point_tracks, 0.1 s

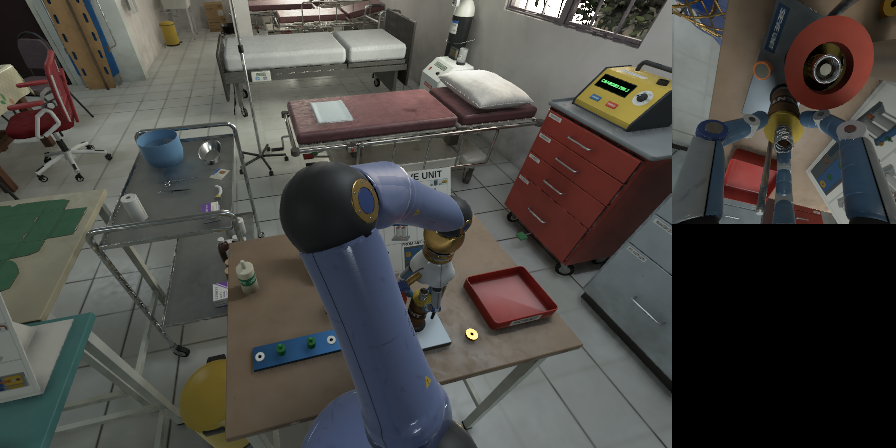R 202 169 726, 0 73 68, -12 -68 72, 40, tips 0 -28 146, 25 14 147, -24 14 146. Base. Camera 760, 0 -73 -69
0: (432.8, 262.4, 0.644)
1: (425.9, 306.7, 0.704)
2: (417.5, 284.8, 0.748)
3: (0.000, -0.028, 0.146)
4: (0.025, 0.014, 0.147)
5: (-0.024, 0.014, 0.146)
base: (0.000, 0.000, 0.000)

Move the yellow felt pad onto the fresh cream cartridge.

0: (432.8, 262.3, 0.644)
1: (424.8, 303.8, 0.709)
2: (418.5, 287.4, 0.742)
3: (0.000, -0.023, 0.144)
4: (0.017, 0.010, 0.144)
5: (-0.018, 0.011, 0.144)
